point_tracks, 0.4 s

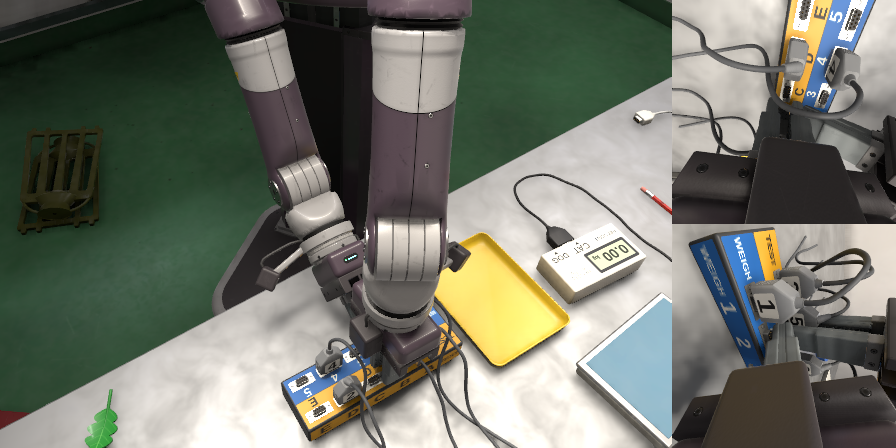R 53 146 710, 44 89 -10, 24 -23 -94, 0. L 60 163 680, 0 65 76, -51 -65 56, 14. Camera 1486, -1 -64 -76
0: (334.7, 254.7, 0.722)
1: (376.1, 343.8, 0.719)
2: (381.3, 343.2, 0.700)
10: (394.9, 306.7, 0.589)
11: (379.0, 351.8, 0.689)
12: (395.2, 374.6, 0.670)

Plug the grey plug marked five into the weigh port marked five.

0: (335.9, 260.5, 0.727)
1: (376.9, 348.9, 0.725)
2: (382.1, 348.5, 0.706)
10: (400.1, 299.7, 0.586)
11: (382.9, 352.3, 0.681)
12: (392.6, 365.9, 0.669)
